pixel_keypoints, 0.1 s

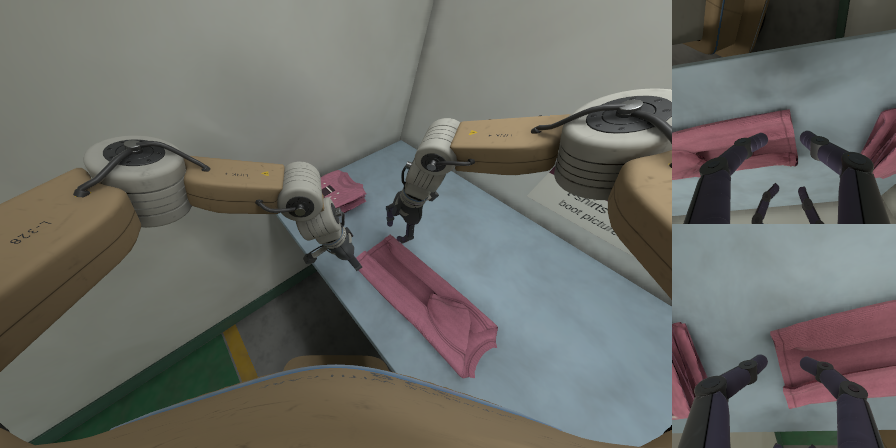R 175 18 661, -5 53 85, 39 79 -47, 37, tips 0 -27 147, 0 26 147. L 40 86 613, 31 40 86, -51 -70 51, 36, tips 0 27 146, 0 -26 146. Base. Head 0 52. Camera 624, 0 -61 -79

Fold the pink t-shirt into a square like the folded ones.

R571471514552497511565522504t500500500i500500500 L504528513512533514526558509t500500500i500500500 B500500500
